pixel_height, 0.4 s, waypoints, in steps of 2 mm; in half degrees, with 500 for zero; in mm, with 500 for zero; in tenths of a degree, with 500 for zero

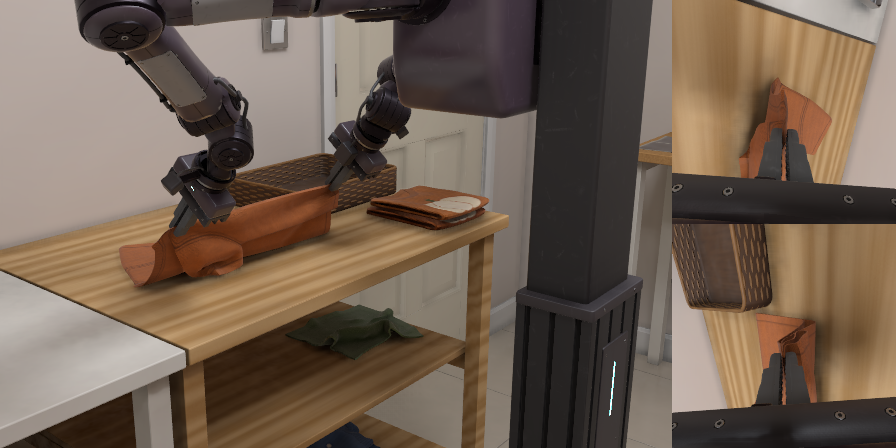R -8 405 1636, -49 76 43, 57 65 -50, 3. L -261 405 1346, -49 76 42, -57 -65 50, 4. Base. Camera 1341, 0 29 96, 100 1 0

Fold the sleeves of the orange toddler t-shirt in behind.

R339188463502500501497 L185233463502500502496 B500500500
